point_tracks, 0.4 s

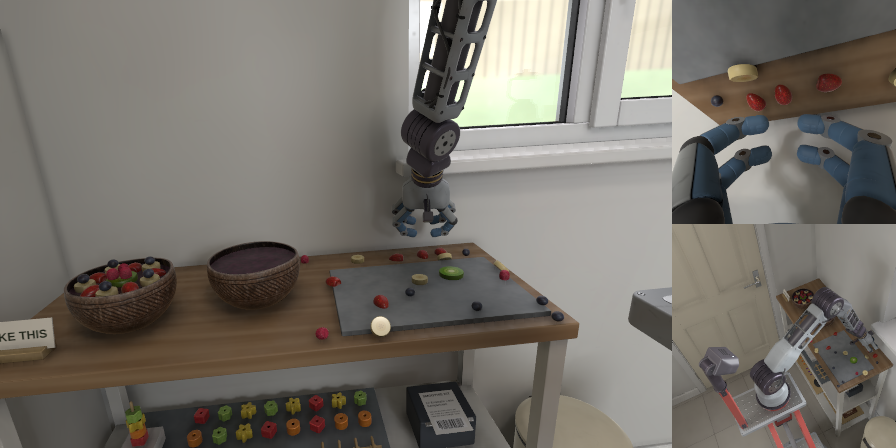R 192 13 849, 12 68 73, -99 2 14, 28, tips 18 -22 131, 18 22 130, -18 22 130, -18 -21 130. Camera 329, -5 -96 -29
0: (424.8, 188.4, 0.762)
1: (432.8, 228.5, 0.846)
2: (410.8, 228.8, 0.852)
3: (0.018, -0.022, 0.131)
4: (0.018, 0.022, 0.130)
5: (-0.018, 0.022, 0.130)
6: (-0.018, -0.021, 0.130)

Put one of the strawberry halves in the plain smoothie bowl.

0: (424.2, 196.3, 0.772)
1: (432.1, 234.9, 0.856)
2: (410.3, 235.2, 0.863)
4: (0.018, 0.023, 0.131)
5: (-0.018, 0.023, 0.131)
6: (-0.018, -0.022, 0.131)
